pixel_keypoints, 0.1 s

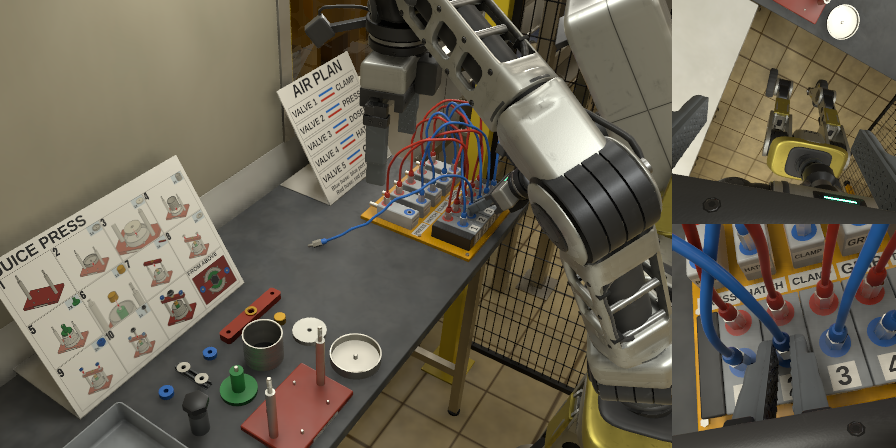R 318 -41 1515, -56 33 76, 59 -49 65, 11. L 65 -88 765, 0 80 60, 36 -56 75, 110. Base. Camera 952, 0 -80 -60

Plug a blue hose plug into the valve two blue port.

R679441501637477504642470499 L560231503570345502537425502 B500500500
